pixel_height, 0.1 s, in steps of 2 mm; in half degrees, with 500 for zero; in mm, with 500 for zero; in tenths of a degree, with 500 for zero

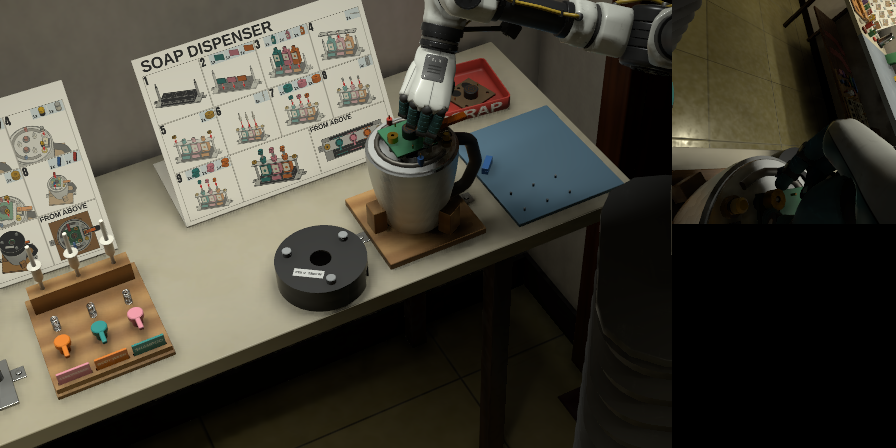R 61 1146 1362, -17 98 5, -21 1 -98, 8, tips 15 30 124, 16 63 125, 6 43 70, -10 40 62, -22 39 56. Base. Camera 2150, -5 70 71, 100 7 0

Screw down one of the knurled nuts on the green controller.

R428135501499462499492t501512496i501489496m500500500r500501499l501501499 B500500500
